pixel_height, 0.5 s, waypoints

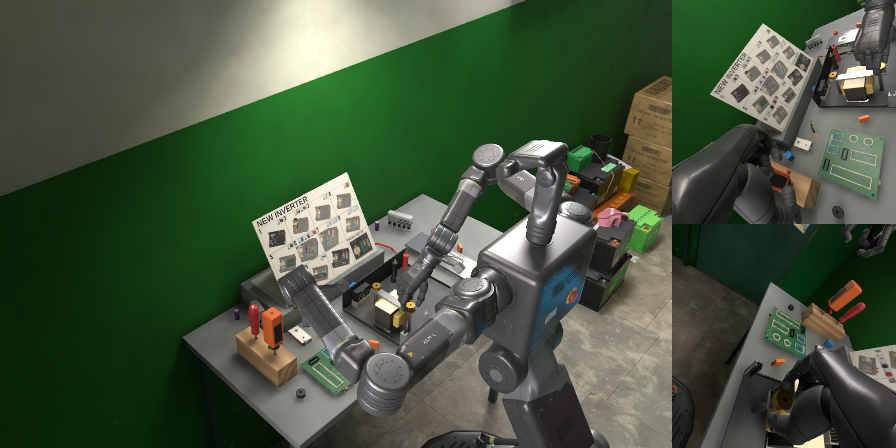R 217 1259 1370, 1 100 1, -86 1 -51, 18, tips 15 24 124, 15 70 125, 7 44 73, -10 41 63, -21 40 57. L -82 1101 1163, 0 100 0, 6 0 -100, 20, tips 17 -22 107, 17 -72 108, 6 -43 74, -10 -40 66, -21 -39 59. Base. Camera 1375, 0 57 82, 100 1 0

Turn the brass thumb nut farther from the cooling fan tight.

R410305117499446500499t500500500i500499500m500500502r500500503l500500502 L305315274500500500501t500500500i500500500m500499500r500500499l500500500 B500500500
